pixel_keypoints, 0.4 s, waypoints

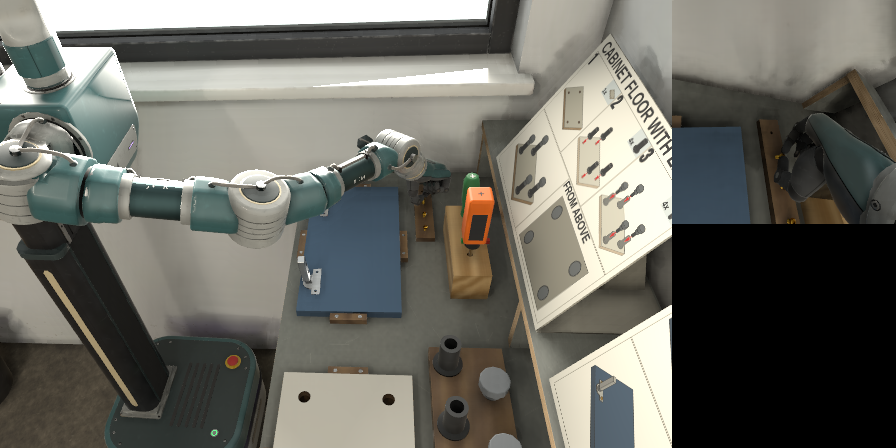R 201 -54 1218, 13 76 64, 69 -54 49, 0, tips 17 35 106, 19 55 107, 7 44 66, -10 41 60, -21 40 54. Base. Camera 851, -6 -71 -70

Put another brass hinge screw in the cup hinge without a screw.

R580391482580461482584454484t500502499i499498499m500500500r500500500l501500501 B500500500
